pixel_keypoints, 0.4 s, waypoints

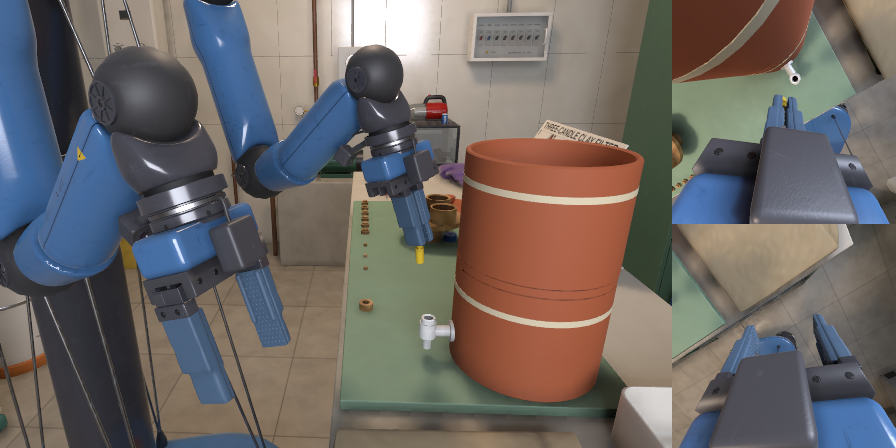R -76 112 388, 31 94 15, -41 28 -87, 75. L 115 15 646, 30 93 22, -74 37 -56, 7. Base. Camera 1223, -1 -94 -33

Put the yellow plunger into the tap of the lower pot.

R359498501 L569455474588579491595568488 B500500500
